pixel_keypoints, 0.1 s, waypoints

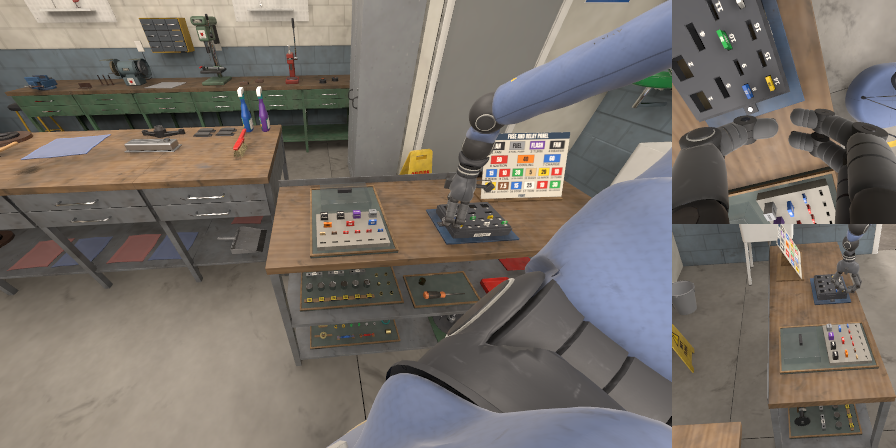R 388 -15 827, 1 75 66, -30 63 -71, 12, tips 0 -18 158, 15 16 160, -15 17 160. Base. Head -37 40. Camera 612, 0 -76 -65

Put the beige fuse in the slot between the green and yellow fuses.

R599448502589487506588497497t500499501i500499500m500499500 B500501500 E505501
